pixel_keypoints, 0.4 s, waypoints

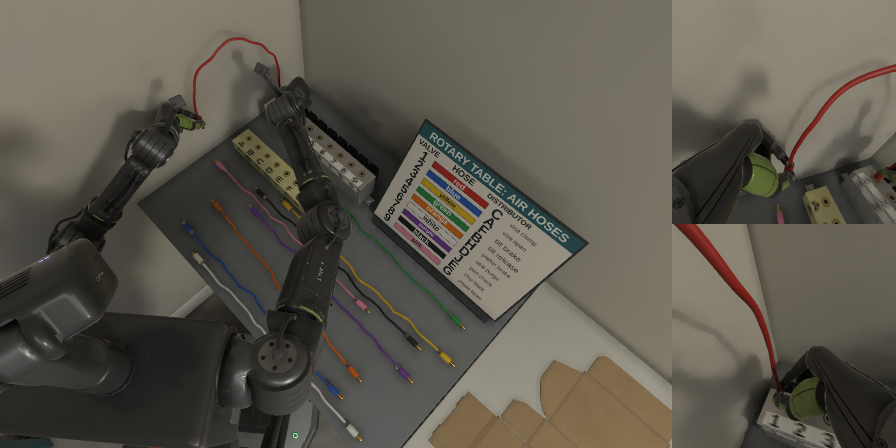R -148 -354 1157, -50 -11 86, 70 -63 33, 0, tips 16 38 124, 16 55 126, 7 44 72, -10 40 64, -21 39 57. L -344 -257 1052, 46 -12 88, 70 66 -28, 2, tips 15 -35 124, 16 -58 126, 7 -45 62, -11 -43 55, -22 -42 51. Base. Camera 1034, 1 -42 -91

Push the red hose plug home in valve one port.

R465304516443317515449311514t503530486i506469484m500500495r500500495l501501497 L321337500363347501360341499t501482494i503518493m500500500r501499500l501500500
